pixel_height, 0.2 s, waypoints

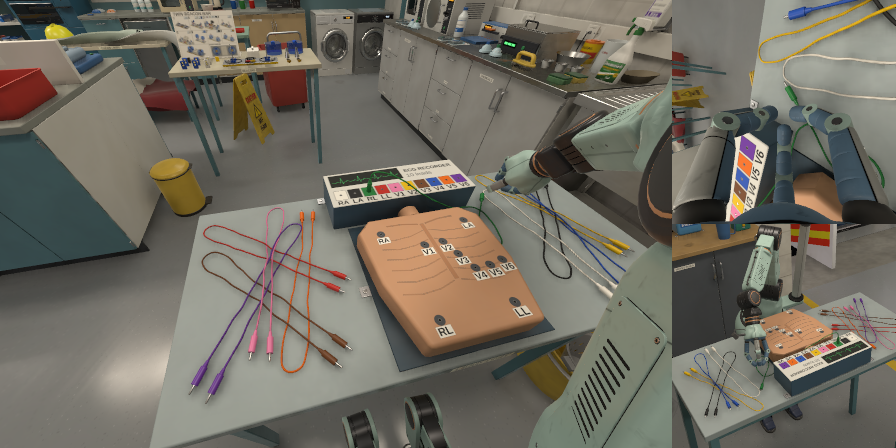R 428 395 530, 6 78 62, -9 62 -78, 16, tips 0 -17 146, 14 8 146, -14 8 145. Base. Head -13 46. Camera 484, 0 72 70, 100 0 0

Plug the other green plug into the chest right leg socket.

R497176097487502502503t500499500i502501501m498501501 B500500500 E500500
